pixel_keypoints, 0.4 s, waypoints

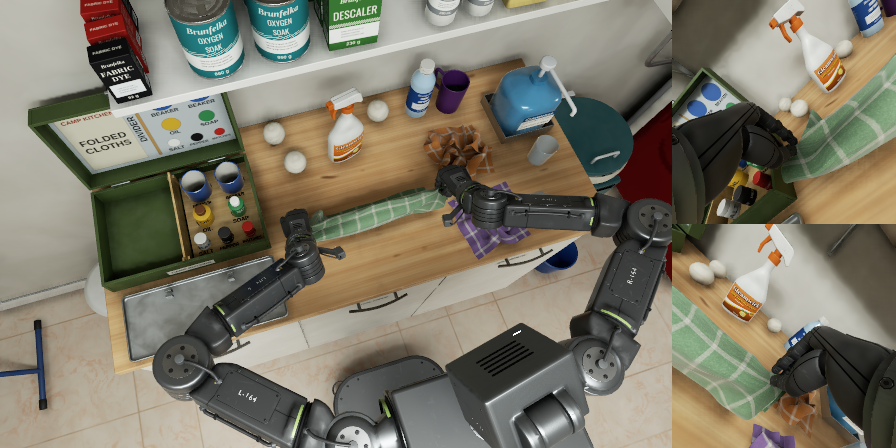R 258 -95 1147, -10 13 99, -34 -93 9, 0, tips 13 27 104, 18 40 105, 3 39 106, -10 38 102, -24 40 92. L -82 5 1113, -7 13 99, 21 97 -11, 0, tips 16 -34 103, 22 -45 106, 3 -37 105, -10 -38 102, -23 -41 91. Base. Camera 2077, 1 -37 -93

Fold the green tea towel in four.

R621448512606470510602460510t503525490i497486493m501493496r500501500l500501500 L468513510470531508468519509t500481491i494516493m501504497r500500500 B500500500
